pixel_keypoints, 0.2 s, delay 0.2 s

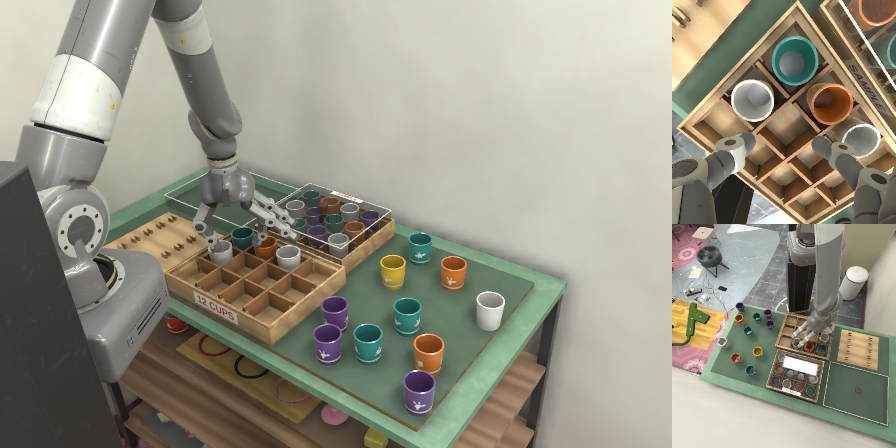R -216 36 1335, 6 85 53, 99 -11 8, 64, tips 0 -45 176, 30 124 157, 0 43 178, -30 125 156. Base. Camera 835, -5 -85 -52

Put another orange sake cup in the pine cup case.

R436475447419554449463546450t500499500i500500500m500501500r500499501 B500500500
